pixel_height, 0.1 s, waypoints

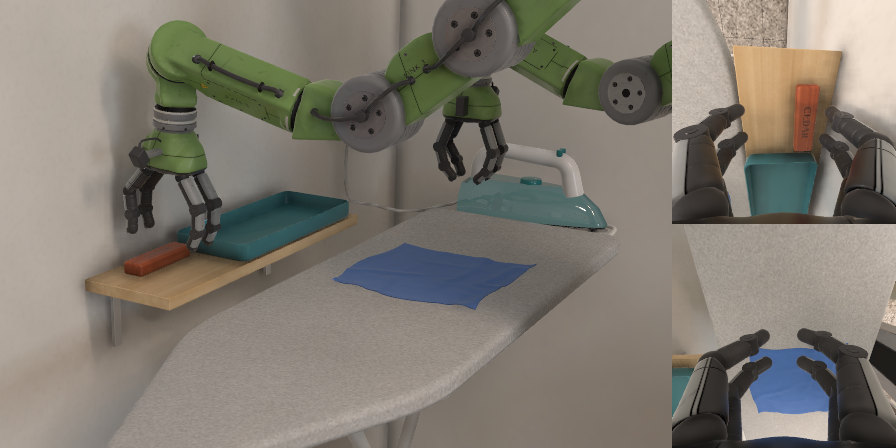R 231 425 1840, 0 100 0, 86 0 -51, 30, tips 18 -23 146, 18 23 147, -18 23 147, -18 -23 147. L -230 446 1535, -7 100 4, -87 -8 49, 89, tips 18 53 147, 18 -52 147, -18 -52 147, -18 52 147. Base. Camera 510, 0 27 96, 100 -1 0

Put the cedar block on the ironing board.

R468171086500500500501i500500500m500500500r500500500 L171232055499499498501t500500500i500499500m500499500r500501500 B500500500
